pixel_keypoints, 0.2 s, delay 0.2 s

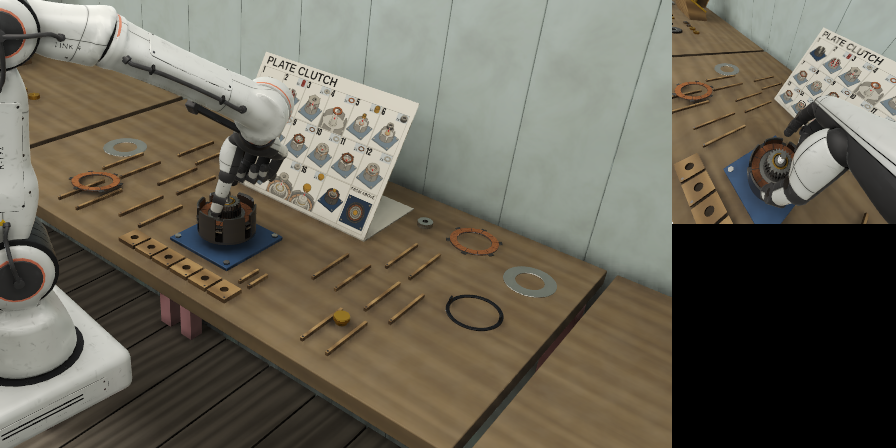R -213 -64 1428, -38 77 52, 15 -50 85, 67, tips 22 6 177, 21 127 178, 9 62 105, -14 58 91, -31 57 81. Base. Camera 802, 7 -86 -51

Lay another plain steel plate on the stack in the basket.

R410359492384451494396422491t500500500i500499500m500500500r500500502l500500502 B500500500
